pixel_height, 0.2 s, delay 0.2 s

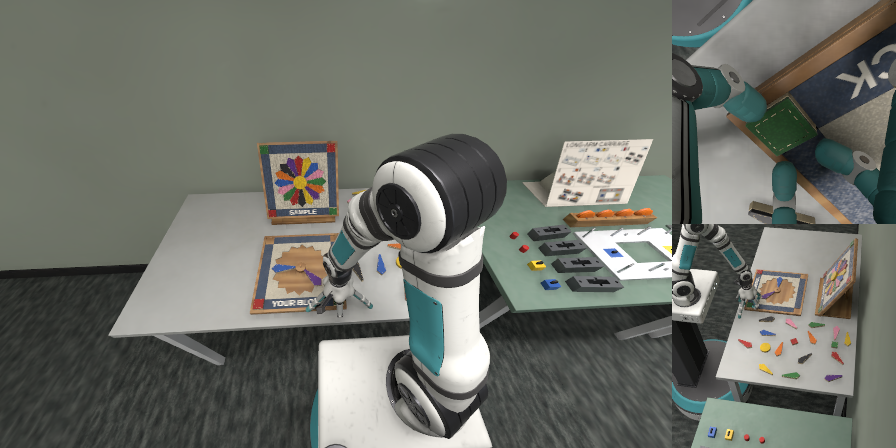R 11 773 323, 1 100 0, -5 0 100, 46, tips 0 -31 133, 105 -34 136, 17 25 133, -18 25 133, -106 -35 135. Base. Camera 797, 0 75 66, 100 0 0

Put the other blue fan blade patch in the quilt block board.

R338297032500500500496t500501500i506498494m499498499r501498499l495499496 B500500500
